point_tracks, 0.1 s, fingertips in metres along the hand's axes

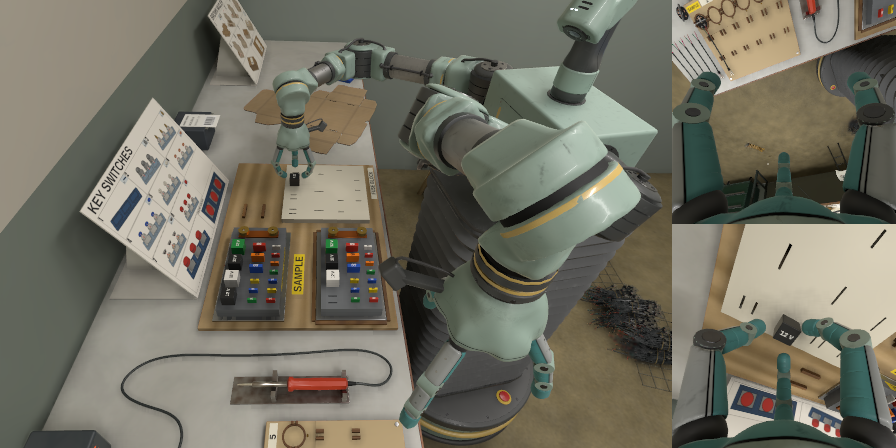R -117 -153 1130, -4 71 70, 3 70 -71, 48, tips 0 -32 147, 27 16 146, -28 16 146. L 133 149 429, -3 72 70, -21 -69 70, 142, tips 0 82 147, 71 -41 147, -71 -41 147. Base. Camera 754, 4 -72 -70
0: (292.0, 131.9, 1.046)
1: (294.0, 161.8, 1.154)
2: (293.0, 176.4, 1.106)
3 thumb: (0.000, -0.032, 0.147)
4 index: (0.027, 0.016, 0.146)
5 middle: (-0.028, 0.016, 0.146)
10: (494.0, 295.7, 0.345)
11: (430.9, 299.6, 0.485)
12: (496.1, 442.7, 0.372)
13 thumb: (0.000, 0.082, 0.147)
14 index: (0.071, -0.041, 0.147)
15 middle: (-0.071, -0.041, 0.147)
base: (0.000, 0.000, 0.000)

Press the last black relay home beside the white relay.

0: (291.7, 138.3, 1.058)
1: (293.7, 169.4, 1.159)
2: (292.8, 179.9, 1.124)
3 thumb: (0.000, -0.020, 0.147)
4 index: (0.018, 0.011, 0.146)
5 middle: (-0.018, 0.011, 0.146)
10: (494.1, 295.5, 0.345)
11: (430.9, 299.4, 0.485)
12: (496.1, 442.4, 0.372)
